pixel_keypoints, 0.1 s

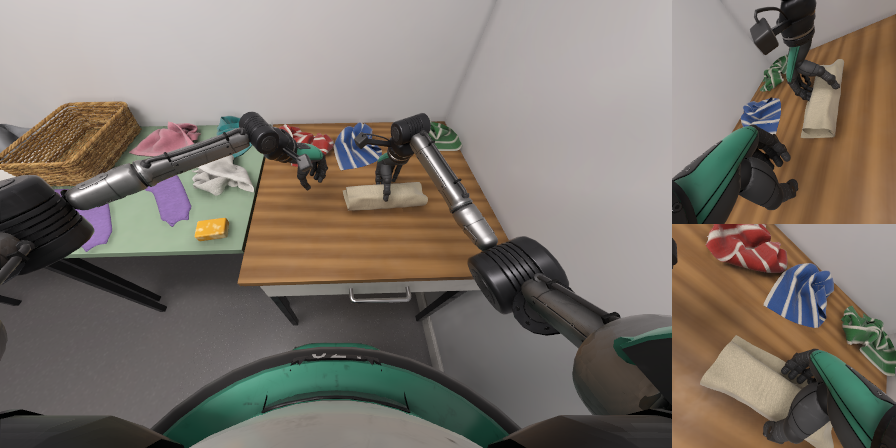R 141 -103 675, 1 81 58, -3 -58 81, 71, tips 15 4 124, 21 90 125, 4 90 126, -13 90 121, -27 91 109. L -63 -117 621, 0 56 83, -67 61 -42, 26, tips 15 -26 124, 21 -68 125, 4 -68 125, -13 -68 122, -27 -70 109. Base. Head 0 52. Camera 1346, 0 -57 -82

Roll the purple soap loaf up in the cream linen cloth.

R550387499548456509543437496t500500500i500500500m500500500r500500500l499500500 L472380500469443497483428503t500500500i500499500m500500500r500500500l500501499 B500500500
